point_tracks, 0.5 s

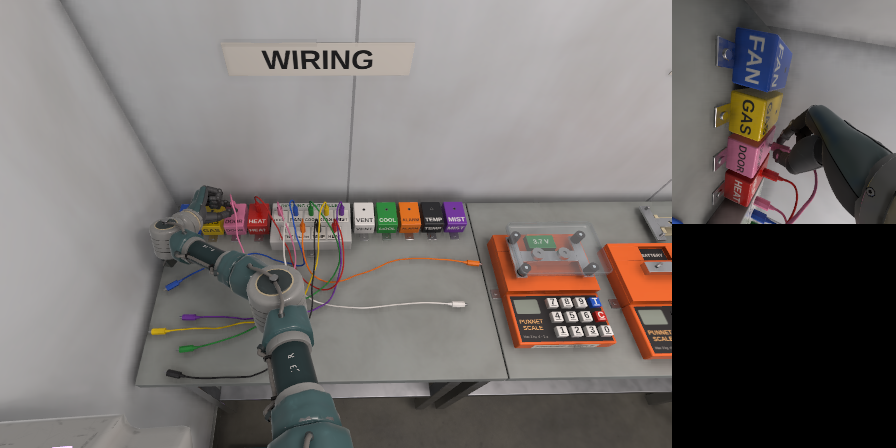R -279 -46 1029, 73 -7 68, -52 -70 49, 1, tips 17 35 124, 19 58 126, 7 45 62, -10 43 56, -22 42 51. Base. Camera 910, 1 -54 -84
0: (184.8, 207.7, 0.947)
1: (231.3, 208.4, 1.024)
2: (228.2, 203.0, 1.034)
3: (0.017, 0.035, 0.124)
4: (0.019, 0.058, 0.126)
5: (0.007, 0.045, 0.062)
6: (-0.010, 0.043, 0.056)
7: (-0.022, 0.042, 0.051)
base: (0.000, 0.000, 0.000)

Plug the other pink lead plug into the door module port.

0: (186.5, 210.1, 0.950)
1: (232.3, 210.4, 1.029)
2: (229.3, 205.0, 1.038)
3: (0.019, 0.056, 0.116)
4: (0.020, 0.034, 0.115)
5: (0.007, 0.045, 0.063)
6: (-0.011, 0.043, 0.055)
7: (-0.021, 0.041, 0.051)
